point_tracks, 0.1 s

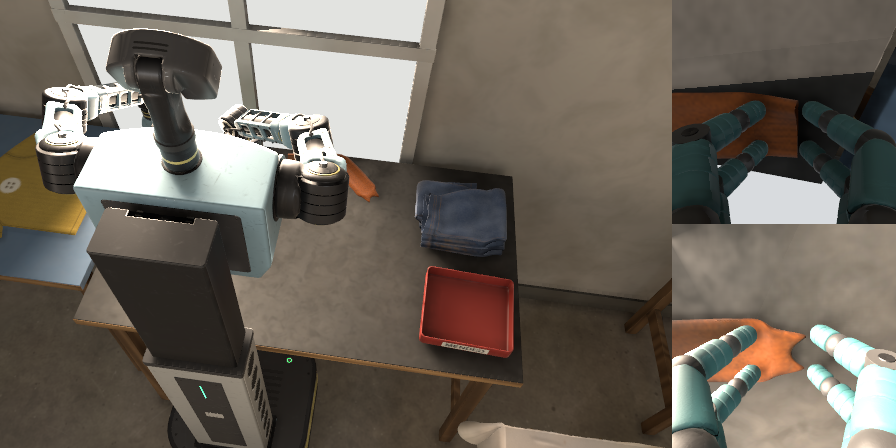R -270 -145 1649, -4 55 83, 61 67 -42, 40, tips 19 -28 131, 19 28 131, -19 28 131, -19 -28 131. L -513 -234 1705, 1 58 82, -100 6 -3, 27, tips 19 22 131, 19 -22 131, -19 -21 131, -19 21 131. Base. Camera 2048, 2 -57 -82
0: (238.6, 145.8, 1.550)
1: (237.1, 166.7, 1.662)
2: (248.3, 179.9, 1.637)
3: (0.019, -0.028, 0.131)
4: (0.019, 0.028, 0.131)
5: (-0.019, 0.028, 0.131)
6: (-0.019, -0.028, 0.131)
10: (154.3, 116.3, 1.607)
11: (157.2, 145.9, 1.704)
12: (173.0, 144.9, 1.705)
13: (0.019, 0.022, 0.131)
14: (0.019, -0.022, 0.131)
15: (-0.019, -0.021, 0.131)
16: (-0.019, 0.021, 0.131)
base: (0.000, 0.000, 0.000)

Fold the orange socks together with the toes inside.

0: (238.8, 146.0, 1.551)
1: (237.2, 166.8, 1.663)
2: (248.5, 180.0, 1.638)
3: (0.019, -0.029, 0.131)
6: (-0.019, -0.029, 0.130)
10: (154.4, 116.7, 1.608)
11: (157.2, 146.2, 1.705)
12: (173.1, 145.3, 1.706)
15: (-0.019, -0.022, 0.131)
16: (-0.019, 0.022, 0.131)
